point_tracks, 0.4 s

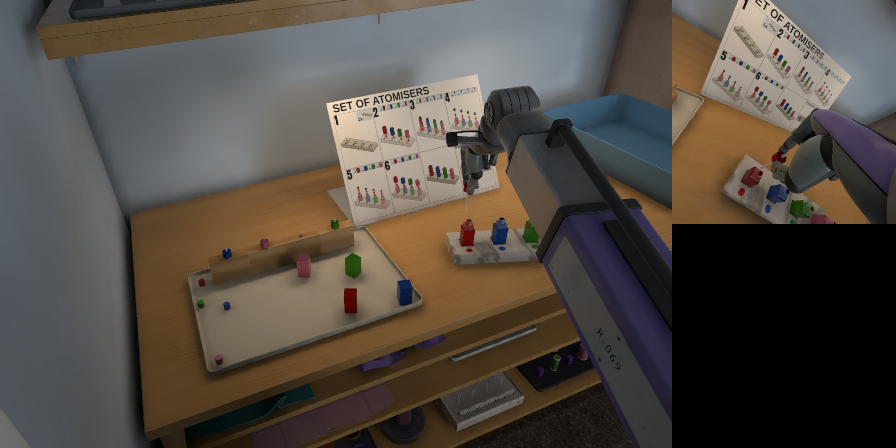R 268 -78 948, 5 82 57, -3 -57 82, 0, tips 15 35 121, 16 63 122, 7 33 70, -8 29 64, -17 31 57. Base. Camera 1466, -5 -82 -57
0: (475.5, 128.2, 0.879)
1: (469.5, 186.5, 0.940)
2: (466.9, 181.5, 0.956)
3: (0.015, 0.035, 0.121)
4: (0.016, 0.063, 0.122)
5: (0.007, 0.033, 0.070)
6: (-0.008, 0.029, 0.064)
7: (-0.017, 0.031, 0.057)
base: (0.000, 0.000, 0.000)

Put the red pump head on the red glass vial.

0: (480.6, 132.9, 0.885)
1: (474.5, 190.5, 0.945)
2: (471.9, 185.5, 0.961)
3: (0.016, 0.044, 0.118)
4: (0.017, 0.054, 0.120)
5: (0.007, 0.032, 0.070)
6: (-0.008, 0.028, 0.064)
7: (-0.017, 0.031, 0.058)
